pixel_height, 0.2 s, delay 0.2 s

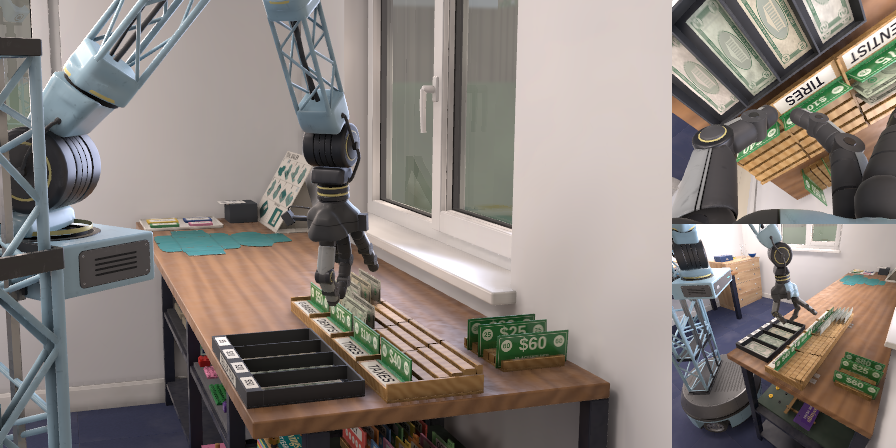R 1 387 1675, 3 99 11, 36 -11 93, 14, tips 0 -19 176, 30 124 157, 0 17 178, -30 125 157. Base. Camera 539, 0 15 99, 100 0 0

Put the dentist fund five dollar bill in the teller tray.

R348279151490544507499t500500500i500500501m500500500
